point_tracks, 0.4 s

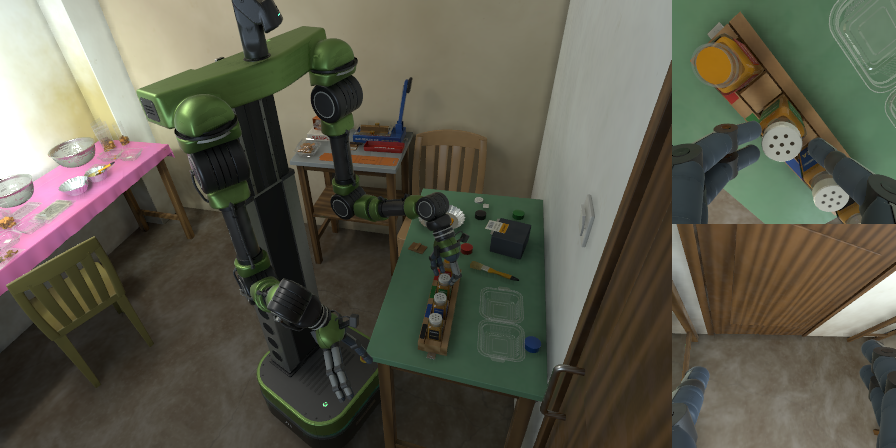R 47 338 955, 52 85 -2, -40 22 -89, 126, tips 0 -75 146, 12 74 147, -12 74 147. L 342 161 1328, 12 80 59, 44 49 -75, 40, tips 0 30 146, 12 -28 147, -12 -28 147. Base. Camera 1091, -11 -79 -61
0: (328.0, 327.5, 0.958)
1: (366.7, 357.1, 1.020)
2: (343.4, 392.0, 0.890)
3: (0.000, -0.075, 0.146)
4: (0.012, 0.074, 0.147)
5: (-0.012, 0.074, 0.147)
10: (445.7, 245.0, 1.257)
11: (450.6, 280.2, 1.305)
12: (438.3, 269.0, 1.350)
13: (0.000, 0.030, 0.146)
14: (0.012, -0.028, 0.147)
15: (-0.012, -0.028, 0.147)
base: (0.000, 0.000, 0.000)

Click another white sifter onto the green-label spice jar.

0: (328.1, 327.6, 0.958)
1: (366.7, 357.2, 1.020)
2: (343.4, 392.1, 0.890)
10: (451.9, 250.0, 1.233)
11: (456.1, 285.3, 1.283)
12: (443.5, 273.4, 1.328)
14: (0.012, -0.027, 0.147)
15: (-0.012, -0.027, 0.147)
